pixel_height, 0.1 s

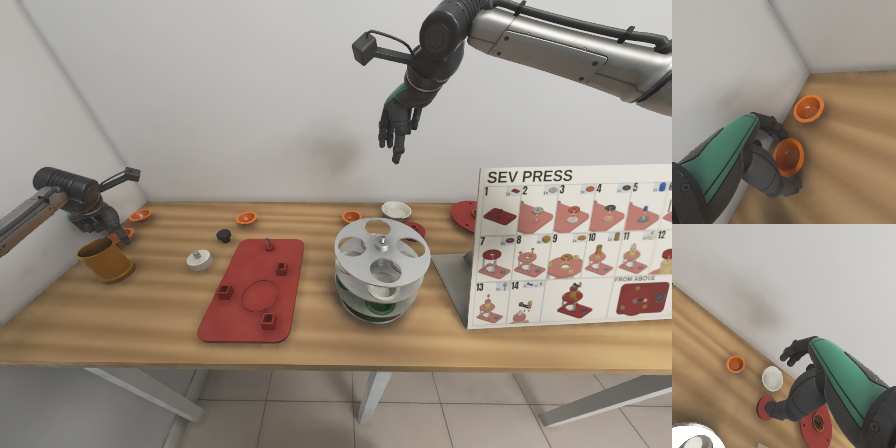R 116 181 462, 0 100 0, -7 0 100, 65, tips 15 7 124, 24 87 125, 6 86 125, -10 40 66, -21 39 60. L -587 410 449, -1 100 1, 82 1 -58, 65, tips 15 -7 124, 23 -86 125, 7 -87 125, -10 -40 66, -22 -39 59. Base. Head 0 32. Camera 435, 0 64 77, 100 0 0

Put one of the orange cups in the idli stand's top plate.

R390146254501500500499t500500500i500500500m500500500l500500500 L118233025500500500501t500500500i500500500m500499500r500500499l501500500 B500500500
